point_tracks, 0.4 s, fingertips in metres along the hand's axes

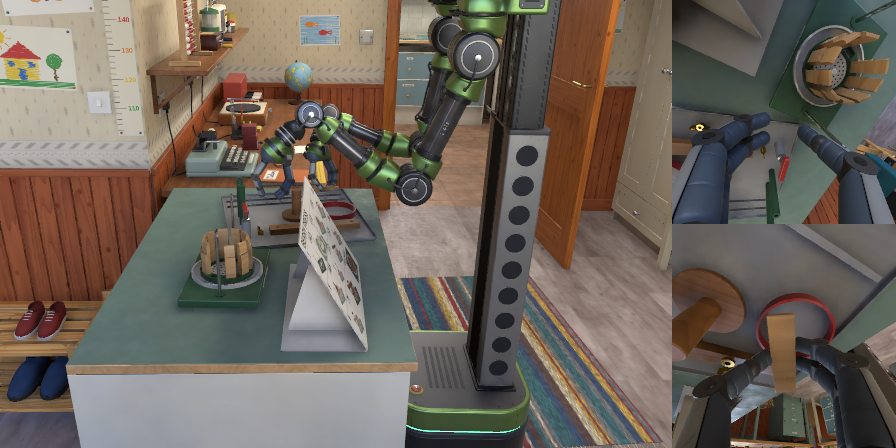R -35 -128 2052, 20 97 12, 74 -23 63, 20, tips 0 -19 144, 12 18 147, -12 17 146. L -178 -86 1666, -19 93 32, -91 -4 -41, 29, tips 0 24 145, 12 -23 147, -12 -22 146. Base. Camera 790, 2 -92 -39
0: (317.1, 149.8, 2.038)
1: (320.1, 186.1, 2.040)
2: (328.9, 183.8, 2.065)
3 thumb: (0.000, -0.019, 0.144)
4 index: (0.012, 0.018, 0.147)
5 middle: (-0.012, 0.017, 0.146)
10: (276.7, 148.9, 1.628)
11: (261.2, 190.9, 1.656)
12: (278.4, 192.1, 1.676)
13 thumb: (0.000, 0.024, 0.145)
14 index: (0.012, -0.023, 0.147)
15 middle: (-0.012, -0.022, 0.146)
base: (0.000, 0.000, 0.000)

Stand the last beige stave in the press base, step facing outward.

0: (306.2, 152.3, 1.975)
1: (317.1, 187.6, 1.967)
2: (321.4, 186.3, 1.987)
3 thumb: (0.000, 0.007, 0.132)
4 index: (0.012, -0.003, 0.138)
5 middle: (-0.012, -0.006, 0.136)
10: (321.6, 146.1, 1.717)
11: (294.8, 179.6, 1.740)
12: (310.5, 187.0, 1.750)
15 middle: (-0.012, -0.023, 0.146)
